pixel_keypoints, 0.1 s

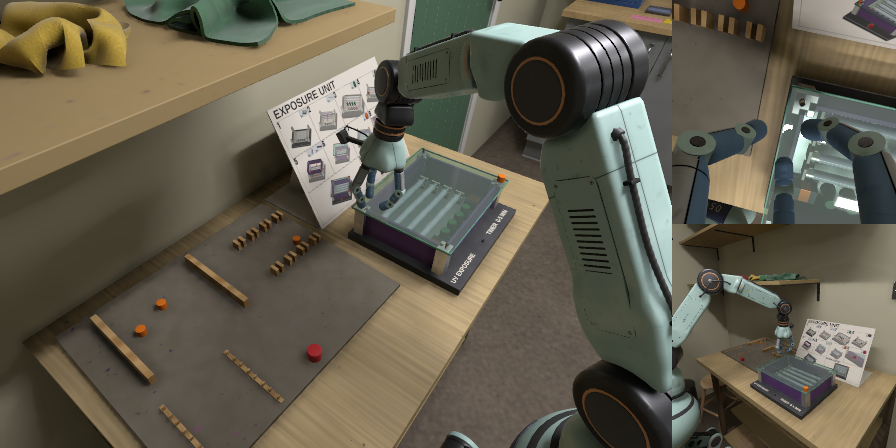R 76 -52 900, -15 79 60, 82 -24 52, 36, tips 0 -26 147, 22 13 147, -23 13 147. Base. Camera 690, 2 -75 -66

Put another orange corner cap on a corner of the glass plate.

R524397487502476488522470485t500500501i500500500m500500500 B500500500
